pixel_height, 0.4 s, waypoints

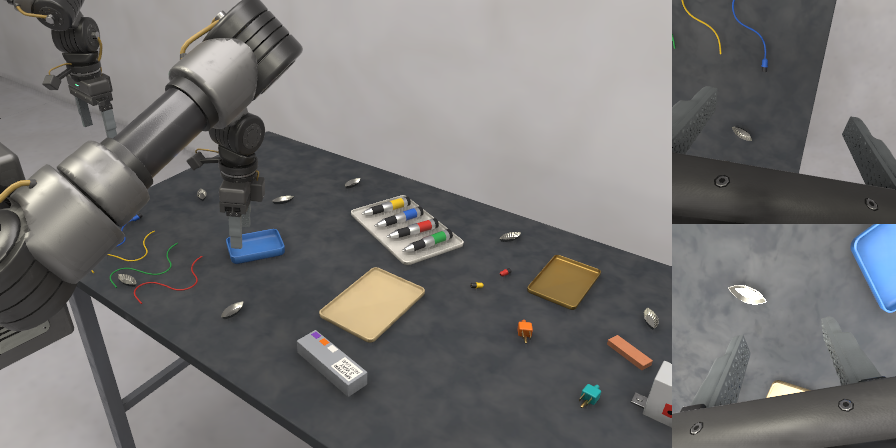R -195 639 986, -7 100 0, 8 0 100, 64. L -546 555 1295, 0 100 0, -70 0 71, 110. Base. Camera 796, -1 54 84, 100 2 0

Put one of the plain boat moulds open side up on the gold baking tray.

R238243133502561505484 L098127241 B500500500
